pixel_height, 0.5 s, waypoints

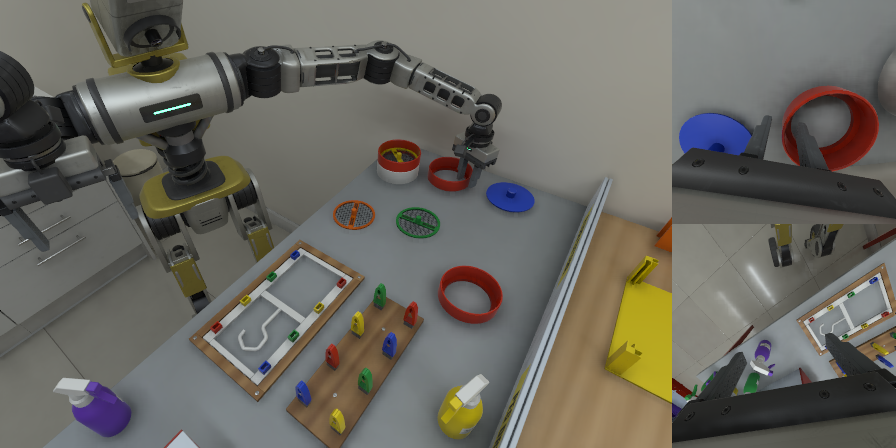R -375 361 379, 0 100 0, 86 0 52, 110. L 350 634 819, 0 100 0, -52 0 86, 35. Base. Camera 675, -2 70 72, 100 3 0

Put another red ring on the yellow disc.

R087224314 L465180033500500500500 B500500500
